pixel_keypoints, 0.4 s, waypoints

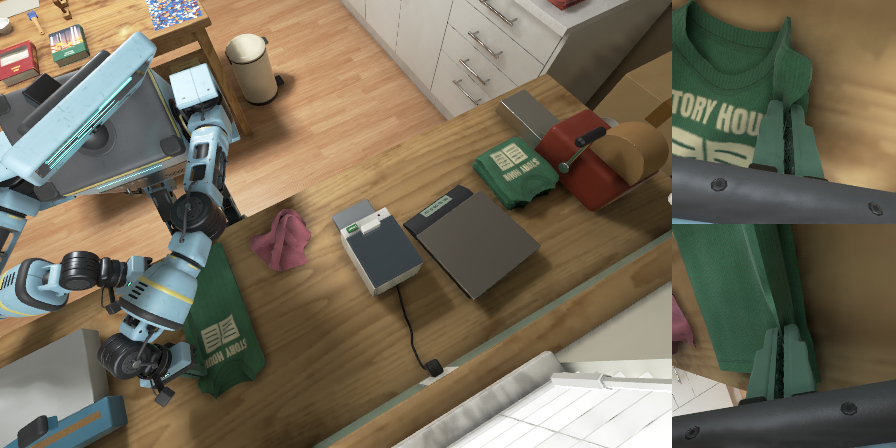R -451 154 889, 66 22 72, -67 61 42, 3. L -332 361 783, 37 52 77, -85 52 6, 4. Base. Camera 874, -7 -41 -91

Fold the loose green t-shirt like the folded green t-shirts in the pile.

R288569486340574487337578484 L326703481363718483369713483 B500500500
